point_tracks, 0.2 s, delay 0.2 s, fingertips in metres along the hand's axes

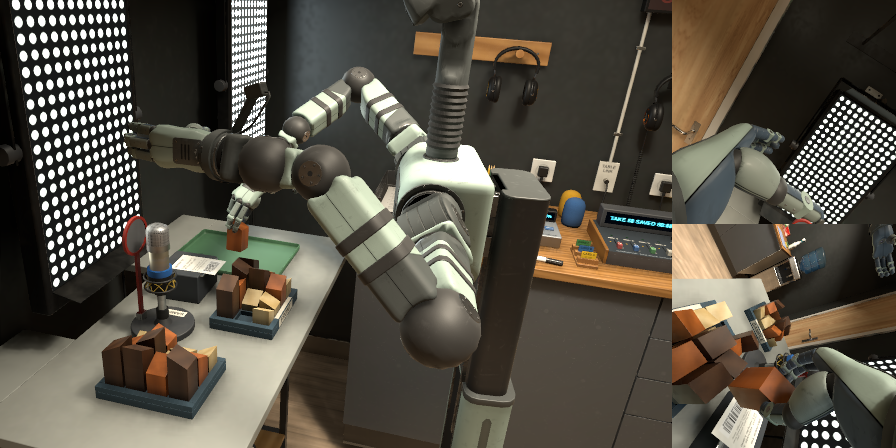R -231 1 1300, -44 84 32, -26 23 -94, 33, tips 13 16 104, 20 62 105, 5 62 105, -9 36 47. L -236 -132 786, -36 -30 88, 93 -5 37, 81, tips 13 10 103, 18 -89 104, 3 -89 105, -11 -90 102. Base. Camera 710, 7 -92 -38
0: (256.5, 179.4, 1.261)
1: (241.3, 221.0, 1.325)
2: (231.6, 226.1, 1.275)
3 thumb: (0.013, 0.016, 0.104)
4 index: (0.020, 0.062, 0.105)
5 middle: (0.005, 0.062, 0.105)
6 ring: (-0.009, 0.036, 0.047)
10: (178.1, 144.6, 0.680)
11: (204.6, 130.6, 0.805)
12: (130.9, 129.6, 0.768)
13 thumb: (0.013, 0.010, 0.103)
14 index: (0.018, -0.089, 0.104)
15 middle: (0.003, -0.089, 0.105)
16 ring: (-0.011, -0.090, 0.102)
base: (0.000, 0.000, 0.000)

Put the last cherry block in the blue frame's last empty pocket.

0: (263.0, 194.0, 1.164)
1: (245.5, 237.0, 1.228)
2: (238.8, 243.0, 1.193)
3 thumb: (0.014, 0.031, 0.101)
4 index: (0.019, 0.054, 0.103)
5 middle: (0.005, 0.055, 0.103)
6 ring: (-0.009, 0.035, 0.048)
10: (177.9, 144.8, 0.679)
11: (204.4, 130.7, 0.804)
12: (130.6, 129.7, 0.767)
